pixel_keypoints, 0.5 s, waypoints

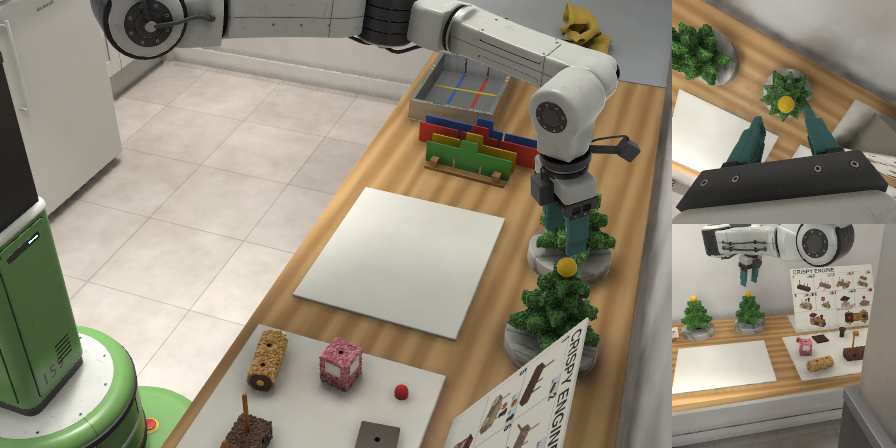R 339 14 1208, 17 76 63, 26 58 -77, 55. Base. Camera 971, 0 -80 -60

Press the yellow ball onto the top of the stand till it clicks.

R704364478693446480717489479 B500500500
